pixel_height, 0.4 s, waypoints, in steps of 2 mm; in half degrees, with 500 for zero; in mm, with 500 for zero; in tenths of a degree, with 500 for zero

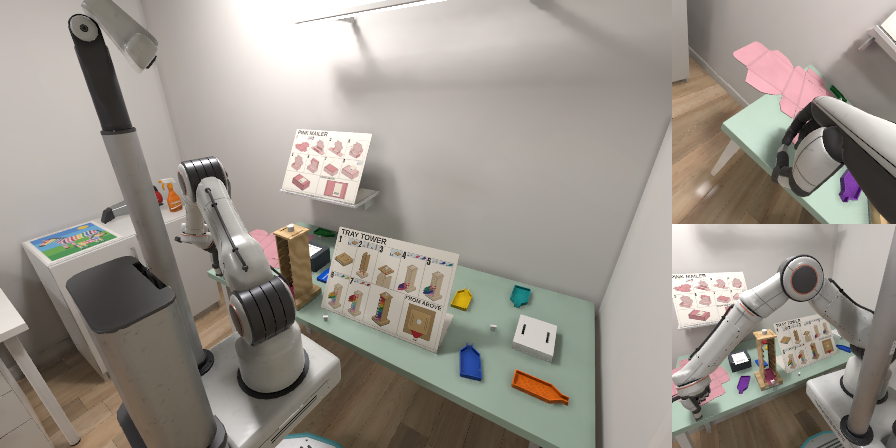R -497 738 1150, 0 100 0, 40 0 92, 3, tips 24 48 154, 26 83 155, 9 62 101, -14 57 90, -30 56 81. Base. Camera 1561, -2 42 91, 100 5 0

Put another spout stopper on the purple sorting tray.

R229267423500525500497t501506498i501494498m500500493r500501493l500502494 B500500500
